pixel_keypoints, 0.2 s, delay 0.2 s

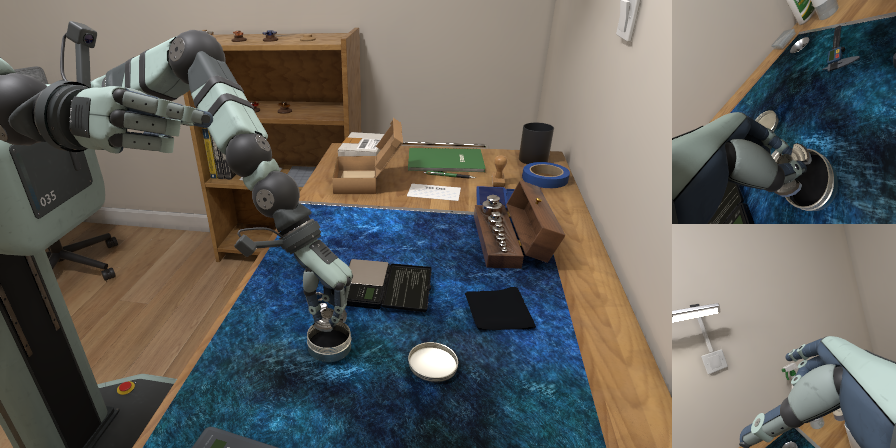R -123 -95 454, 96 8 27, 25 18 -95, 61, tips 13 -11 103, 13 89 104, 5 37 63, -9 34 56. L -16 143 758, -4 94 34, -89 -18 41, 2, tips 16 -30 104, 13 -51 105, 6 -38 53, -9 -37 47. Camera 562, -5 -87 -49

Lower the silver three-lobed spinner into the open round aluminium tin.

R220314500365345504365342495t500500500i501500500m500500500r500500500 L491547514483651512494656515t501474488i505527487m500500500r500500500
